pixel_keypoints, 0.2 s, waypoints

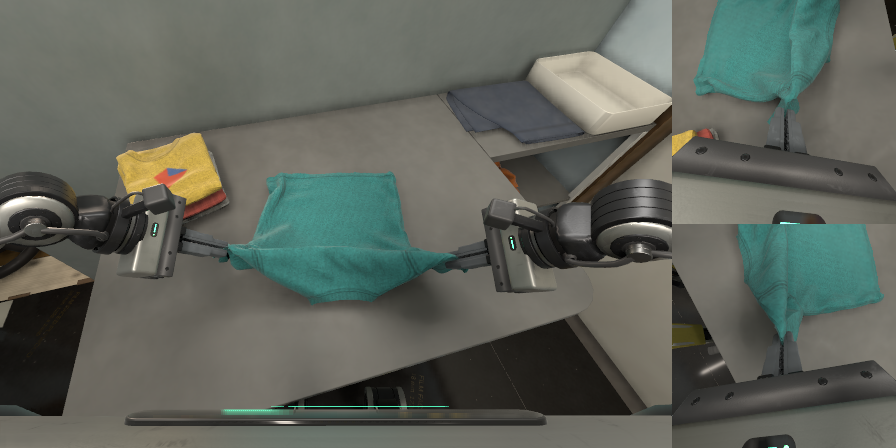R 187 57 437, -45 29 84, 0 -95 32, 3. L -191 40 448, 55 26 79, 0 95 -32, 3. Base. Head 0 56. Camera 1278, 0 -57 -82

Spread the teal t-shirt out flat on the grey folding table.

R697526500618561502616544498 L298508500381543502382527498 B501500500 E500502
